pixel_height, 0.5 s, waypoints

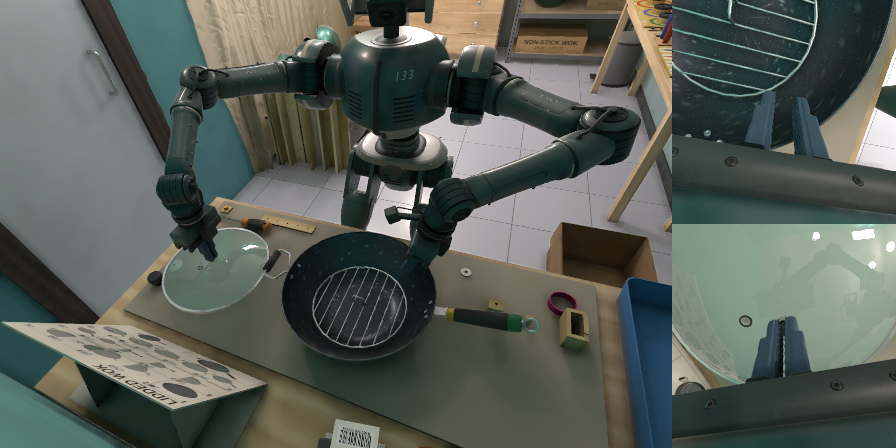R -377 643 587, 0 100 -1, 39 0 92, 5. L 98 619 504, -30 94 14, 39 -1 92, 19. Base. Camera 748, -7 69 72, 100 10 0

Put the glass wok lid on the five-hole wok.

R199229194500510500495 L462229176486501467500 B500500500
